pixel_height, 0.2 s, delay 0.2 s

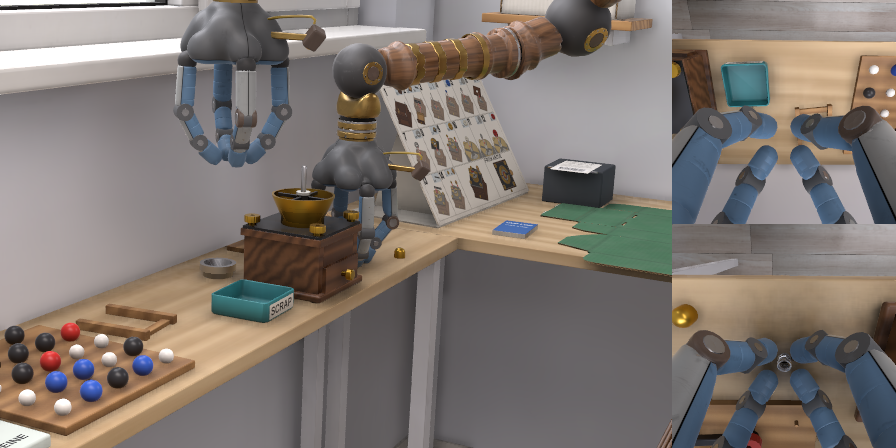R 41 441 1688, 0 100 0, -95 0 -32, 24, tips 0 -22 179, 22 0 179, 0 22 179, -22 0 178. L -119 232 1365, 0 100 -1, 32 0 -95, 25, tips 0 22 179, 22 0 179, 0 -22 179, -22 0 179. Camera 461, 1 23 97, 100 -4 0

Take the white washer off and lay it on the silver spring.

R350230054500500500503t500498500i502500500m500502500r500500500 L232149229t500500500i500500500m500500500r499500500
